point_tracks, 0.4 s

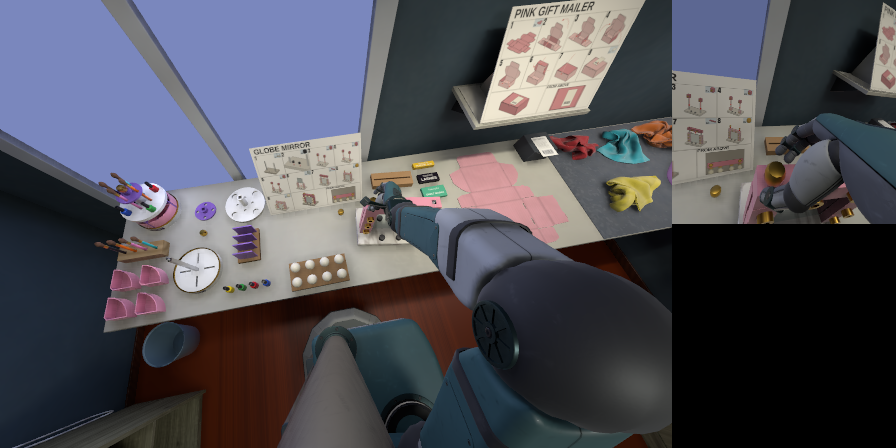R 125 -76 722, -35 17 92, 49 -80 34, 45, tips 15 17 125, 24 77 126, 6 77 125. Base. Head 80 67. Camera 913, 0 -39 -92
0: (396.5, 187.9, 0.612)
1: (369.5, 207.3, 0.711)
2: (378.1, 191.9, 0.733)
3: (0.015, 0.017, 0.125)
4: (0.024, 0.077, 0.126)
5: (0.006, 0.077, 0.125)
base: (0.000, 0.000, 0.000)
head: (1.398, 1.169)

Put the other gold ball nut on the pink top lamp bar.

0: (384.7, 179.1, 0.582)
1: (366.3, 205.9, 0.684)
2: (370.4, 187.8, 0.705)
4: (0.024, 0.077, 0.125)
head: (1.397, 1.169)
